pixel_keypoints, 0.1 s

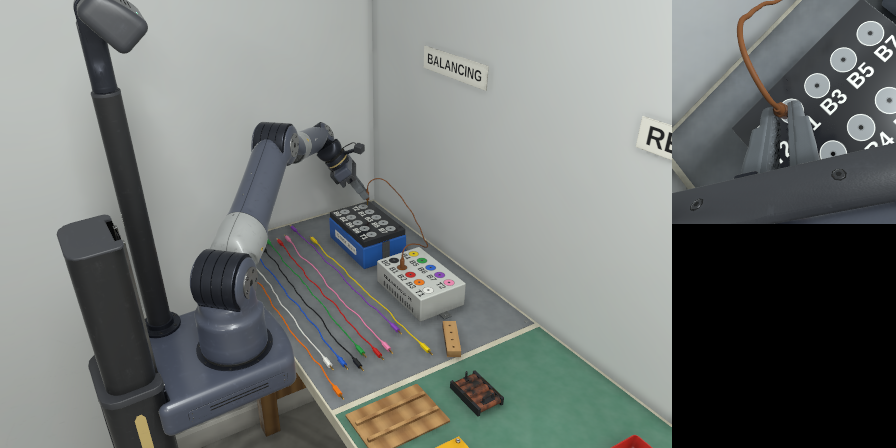R 86 -91 1806, 60 71 37, -4 49 -87, 10. Base. Camera 966, -4 -87 -49

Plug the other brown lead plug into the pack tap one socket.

R504413501527455499527459504 B500500500
